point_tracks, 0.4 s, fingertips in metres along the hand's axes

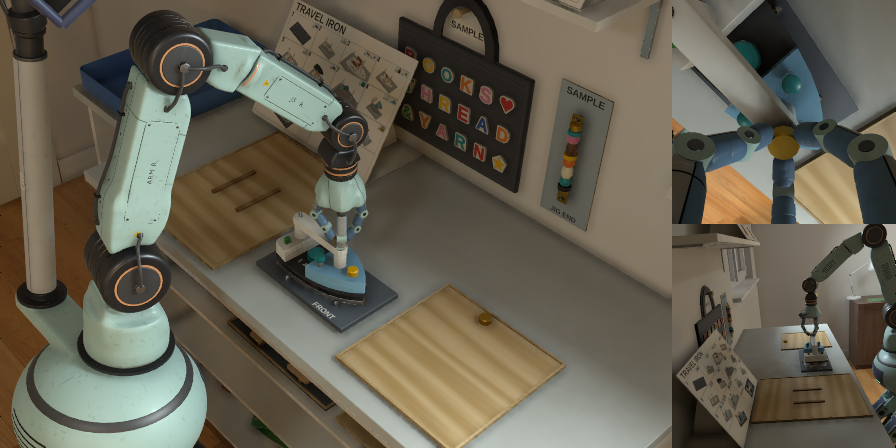R 8 25 1772, 0 78 62, 89 29 -35, 20, tips 0 -18 146, 15 9 146, -16 9 146. Base. Camera 1261, 0 -78 -62
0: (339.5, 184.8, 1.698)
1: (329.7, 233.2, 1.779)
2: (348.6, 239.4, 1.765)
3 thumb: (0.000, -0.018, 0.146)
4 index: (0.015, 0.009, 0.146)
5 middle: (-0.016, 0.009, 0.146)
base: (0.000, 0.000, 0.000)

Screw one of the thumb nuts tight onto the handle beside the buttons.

0: (339.5, 184.2, 1.698)
1: (337.5, 231.9, 1.782)
2: (340.7, 240.0, 1.763)
3 thumb: (0.000, -0.010, 0.142)
4 index: (0.005, 0.003, 0.141)
5 middle: (-0.006, 0.003, 0.142)
